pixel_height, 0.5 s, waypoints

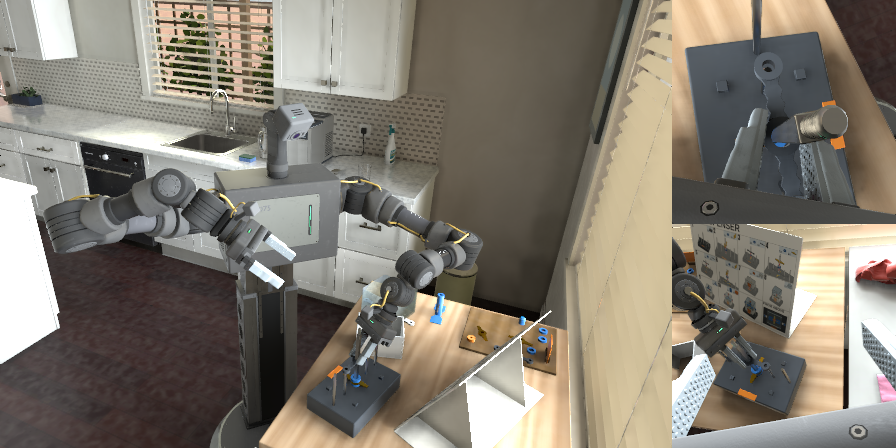R -94 527 899, 81 57 -11, -13 0 -99, 110. L 93 865 1013, -48 83 -28, -51 0 86, 25. Base. Camera 1016, 2 42 91, 100 -4 0

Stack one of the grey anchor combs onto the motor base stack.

R283266490 L356359138500500500494 B500500500
